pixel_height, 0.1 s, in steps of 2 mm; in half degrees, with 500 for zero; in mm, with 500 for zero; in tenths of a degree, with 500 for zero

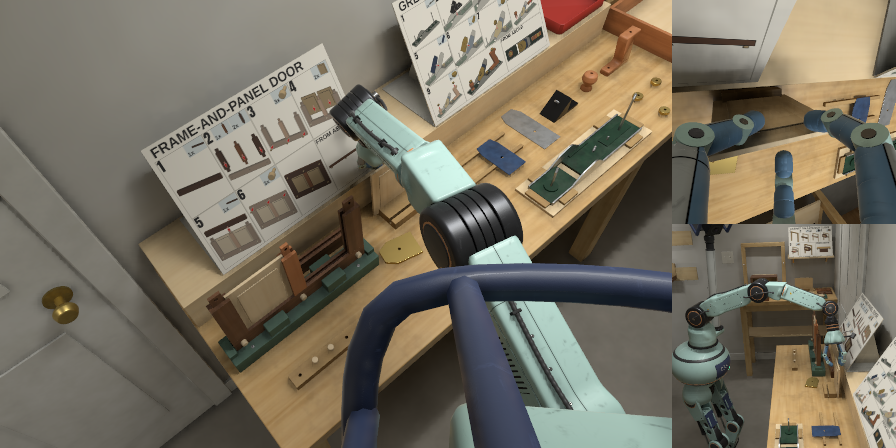R 34 883 764, 24 91 33, 95 -30 13, 41, tips 0 -29 147, 25 15 147, -25 14 147. Base. Camera 1890, -8 82 56, 100 10 0

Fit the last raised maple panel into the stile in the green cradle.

R390165494500500500501i500500500m500500500 B500500500
